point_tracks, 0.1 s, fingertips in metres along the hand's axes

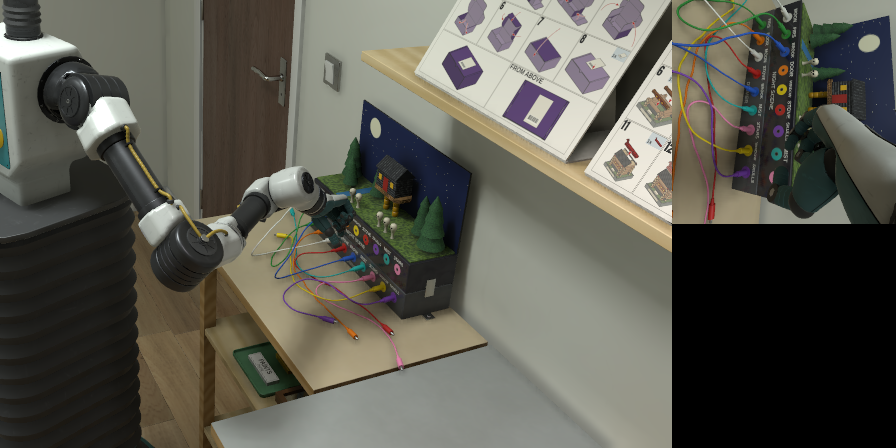R 16 37 1820, 52 78 34, 12 -46 88, 11, tips 17 29 106, 17 66 107, 7 43 74, -10 40 66, -21 39 59. Base. Camera 1067, 8 -88 -47
0: (313.0, 196.2, 1.779)
1: (341.4, 243.8, 1.806)
2: (343.0, 236.9, 1.834)
3 thumb: (0.017, 0.029, 0.106)
4 index: (0.017, 0.066, 0.107)
5 middle: (0.007, 0.043, 0.074)
6 ring: (-0.010, 0.040, 0.066)
7 little: (-0.021, 0.039, 0.059)
base: (0.000, 0.000, 0.000)

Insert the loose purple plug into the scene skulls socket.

0: (311.9, 195.1, 1.780)
1: (340.4, 242.6, 1.808)
2: (341.9, 235.7, 1.835)
base: (0.009, 0.017, -0.085)
